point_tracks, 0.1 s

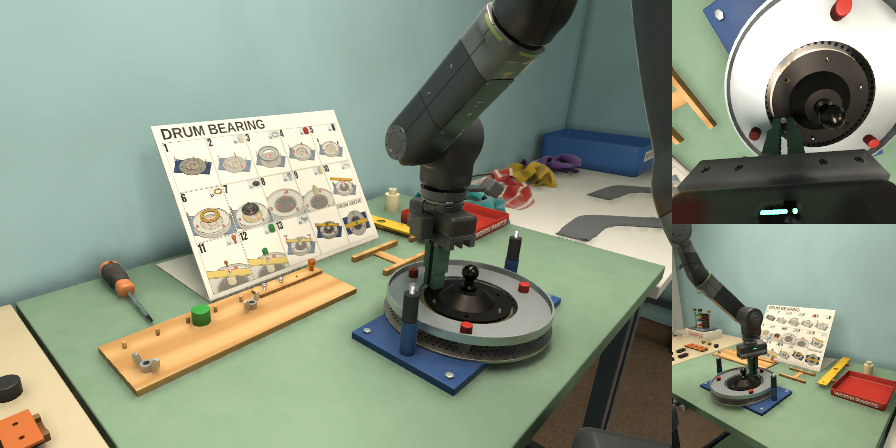R 156 87 753, -3 94 34, 41 32 -85, 7. Base. Camera 1239, 2 -94 -34
0: (440.9, 205.8, 0.712)
1: (428.1, 274.2, 0.765)
2: (438.2, 281.5, 0.742)
base: (0.000, 0.000, 0.000)

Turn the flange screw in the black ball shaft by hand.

0: (440.0, 205.8, 0.715)
1: (431.4, 274.7, 0.765)
2: (434.3, 280.5, 0.746)
